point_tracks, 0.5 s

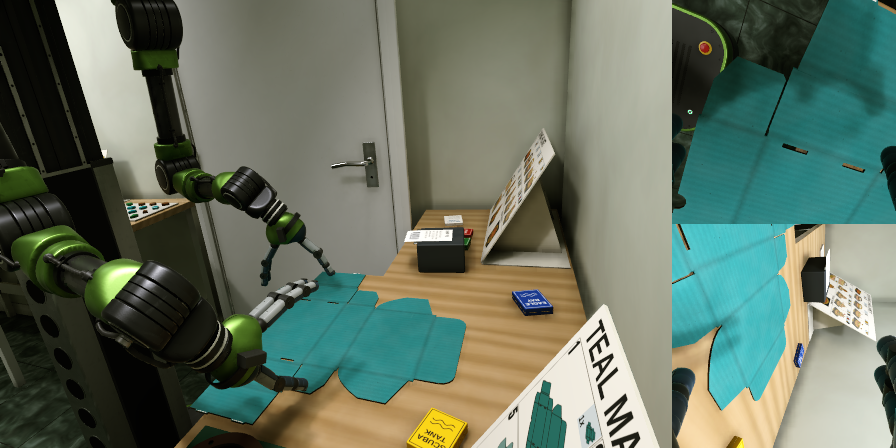R -51 166 598, 67 3 74, 5 -100 0, 126, tips 0 -75 145, 12 74 147, -12 74 147. L -91 119 939, 20 93 32, 97 -14 -19, 126, tips 0 80 143, 12 -78 144, -12 -78 144. Base. Camera 1247, -13 -94 -31
0: (231.5, 350.4, 0.510)
1: (298.5, 383.2, 0.599)
2: (303.5, 285.4, 0.598)
3: (0.000, -0.075, 0.145)
4: (0.012, 0.074, 0.147)
5: (-0.012, 0.074, 0.147)
10: (284.1, 226.7, 0.901)
11: (326.5, 270.3, 0.926)
12: (266.9, 277.6, 0.953)
13: (0.000, 0.080, 0.143)
14: (0.012, -0.078, 0.144)
15: (-0.012, -0.078, 0.144)
base: (0.000, 0.000, 0.000)

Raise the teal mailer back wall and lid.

0: (242.3, 410.0, 0.504)
1: (319.7, 396.7, 0.606)
2: (302.9, 314.1, 0.557)
10: (222.1, 262.0, 0.921)
11: (275.3, 290.2, 0.903)
12: (233.3, 314.8, 0.968)
13: (0.000, 0.087, 0.137)
14: (0.012, -0.086, 0.139)
15: (-0.012, -0.086, 0.139)
